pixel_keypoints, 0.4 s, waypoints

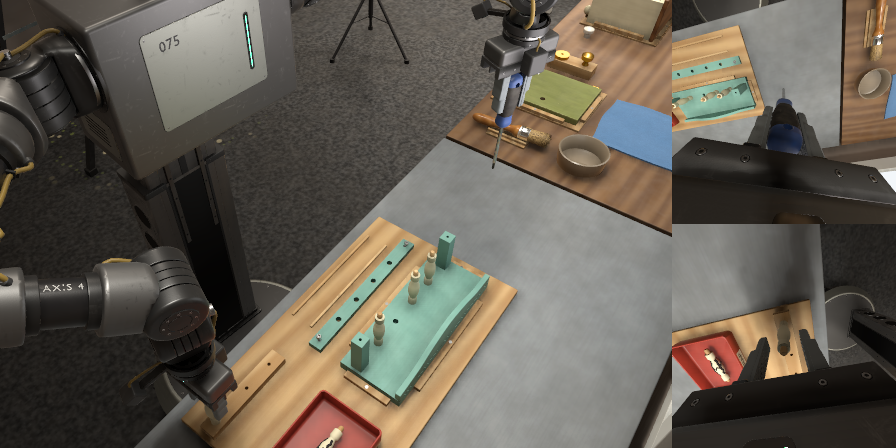R -192 265 886, 2 67 74, -79 -44 42, 42. L 291 -208 1000, 2 67 74, 89 -35 29, 32. Base. Camera 925, -2 -67 -74

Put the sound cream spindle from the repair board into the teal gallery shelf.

R356702500377769510367755491 L685220500675313495664318504 B500500500
